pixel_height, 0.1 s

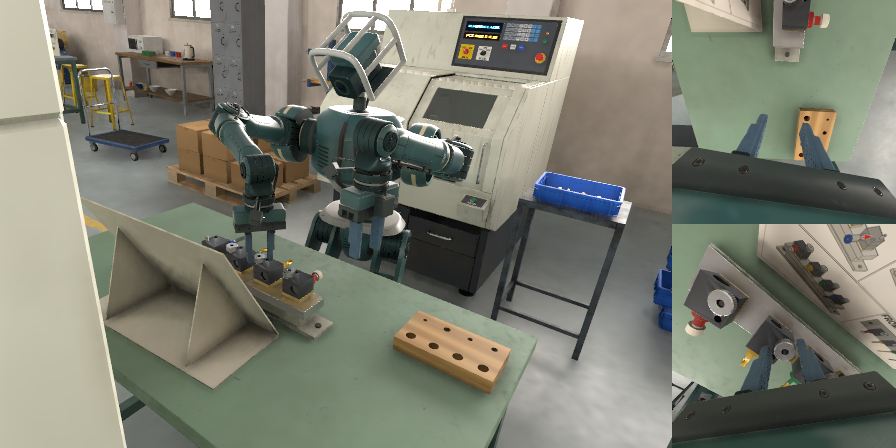R -146 505 922, 0 100 0, -95 0 -30, 35. L 77 386 760, 0 100 0, 71 0 70, 46. Base. Camera 631, 2 41 91, 100 -6 0

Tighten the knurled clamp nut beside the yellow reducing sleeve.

R259255126500443500500 L364246245 B500500500
